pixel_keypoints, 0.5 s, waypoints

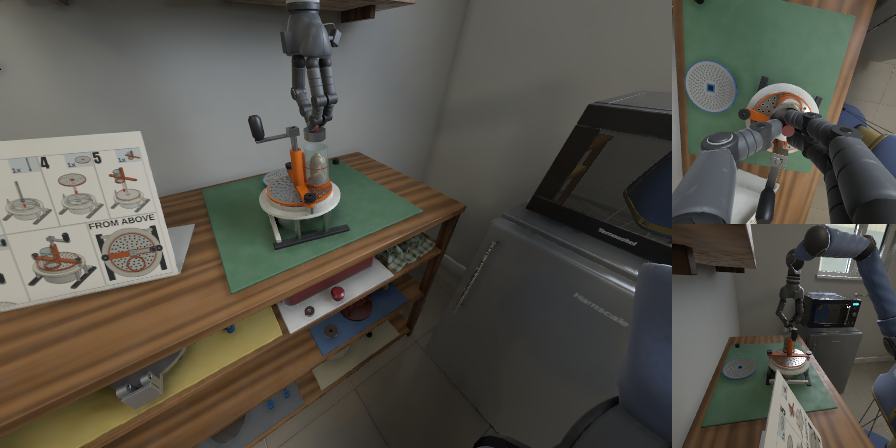R -53 -242 514, 3 77 64, 62 49 -61, 2, tips 0 -13 175, 15 9 177, -15 14 177. Base. Camera 387, 0 -80 -61

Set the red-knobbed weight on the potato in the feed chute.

R470247494474344489478346497t500512495i500494497m500487495 B500500500
